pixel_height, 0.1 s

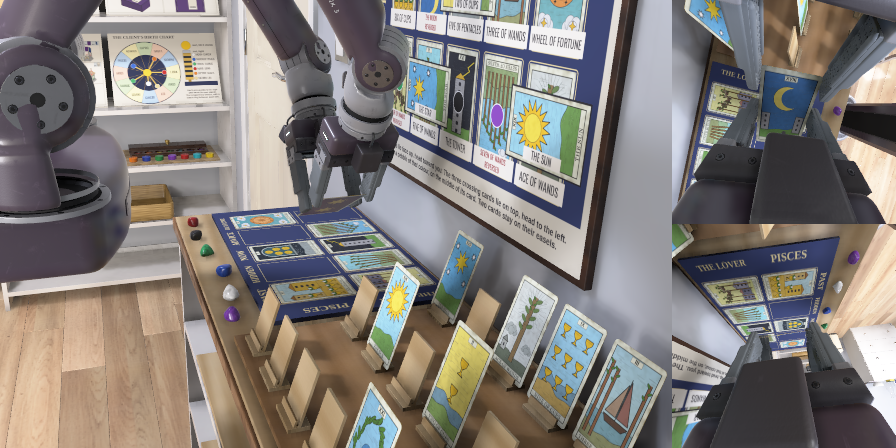R 15 292 948, -19 89 43, -92 0 -40, 70. L -2 318 987, 19 87 -46, -92 -1 -40, 70. Base. Camera 481, 1 34 94, 100 -2 0

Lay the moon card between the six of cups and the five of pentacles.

R341191189500500501517 L330200163500500500498 B500500500
